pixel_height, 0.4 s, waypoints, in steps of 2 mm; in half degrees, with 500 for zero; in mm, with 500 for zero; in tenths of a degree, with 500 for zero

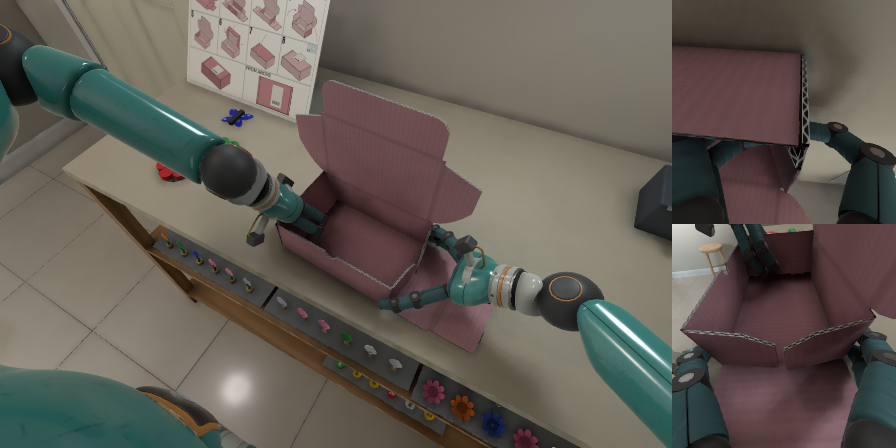R 103 531 291, -72 48 50, 58 1 82, 126, tips 0 -87 138, 12 80 143, -12 79 144. L -82 538 400, 32 89 32, -80 8 59, 36, tips 0 28 129, 12 -27 130, -12 -23 130. Base. Camera 1320, -4 81 58, 100 4 0

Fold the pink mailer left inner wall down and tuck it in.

R408263394500500500500t500501500i500500500m500501500 L304217391502498503489t500494499i500506499m500507499 B500500500
